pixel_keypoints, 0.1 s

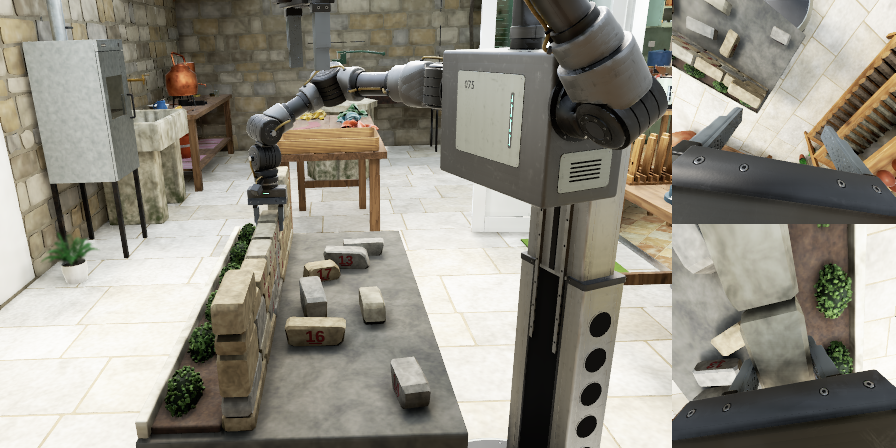R -194 8 1638, 3 96 29, -100 3 0, 56. L -40 -236 803, 3 95 32, 35 29 -89, 110. Base. Camera 702, -3 -95 -32

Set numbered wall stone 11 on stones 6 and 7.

R431444499450503499418504500 L469130498488257499459252499 B500500500
